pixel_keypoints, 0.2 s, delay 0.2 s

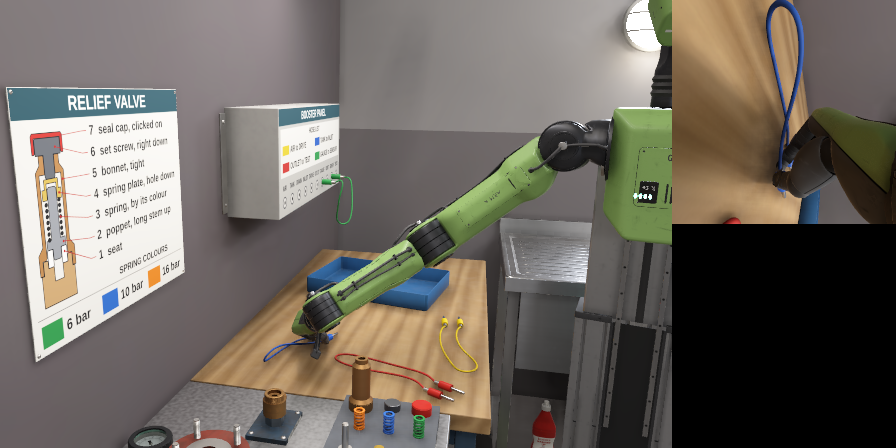R -34 280 1428, 44 49 75, -82 -12 55, 0, tips 15 39 124, 17 57 126, 6 43 69, -10 40 61. Base. Camera 599, 1 -98 -22

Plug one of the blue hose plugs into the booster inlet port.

R470619470490647480483643478t501507498i500491497m500500495r500501496 B500500500
